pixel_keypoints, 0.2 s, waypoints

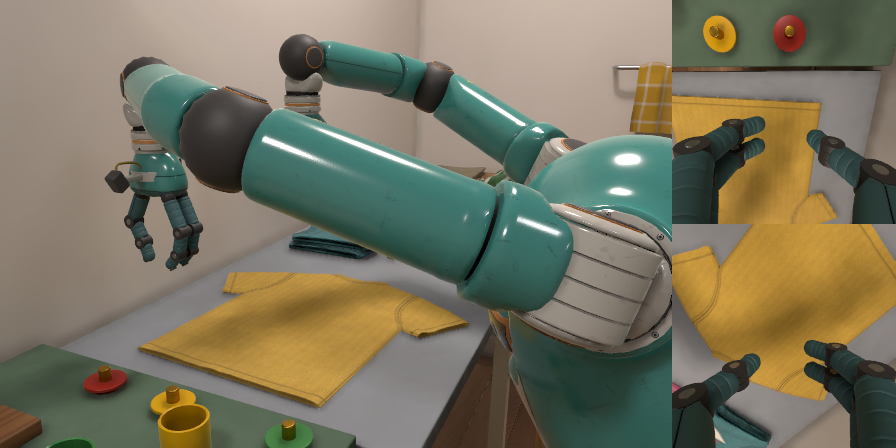R -53 -39 989, 1 97 26, -95 9 -30, 41, tips 0 -31 145, 12 27 147, -12 27 147. L -244 43 826, 1 97 25, -87 -12 48, 39, tips 0 30 145, 12 -26 146, -12 -26 146. Base. Camera 425, -1 -97 -26

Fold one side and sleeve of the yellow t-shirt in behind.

R454372535471473530440475539t500502500i500501500m500501500 L318432517312550514338558519t500499500i500498500m500498500 B500500500
